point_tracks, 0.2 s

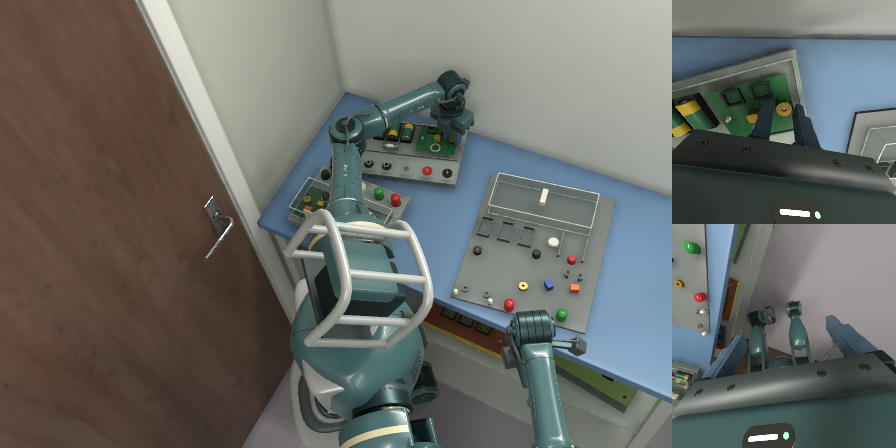R 366 289 1397, 15 53 84, 15 82 -55, 110. L 321 -237 1973, 15 52 84, 73 51 -45, 26. Base. Camera 2477, -15 -53 -84
0: (527.7, 347.5, 1.297)
1: (513.4, 340.6, 1.433)
2: (533.0, 403.1, 1.362)
10: (450.8, 108.1, 1.872)
11: (458.4, 140.7, 1.962)
12: (444.8, 133.1, 1.983)
base: (0.000, 0.000, 0.000)

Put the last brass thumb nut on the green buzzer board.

0: (527.7, 347.5, 1.296)
1: (513.4, 340.5, 1.432)
2: (533.0, 403.0, 1.361)
10: (450.8, 106.1, 1.866)
11: (458.4, 138.9, 1.956)
12: (444.7, 131.2, 1.977)
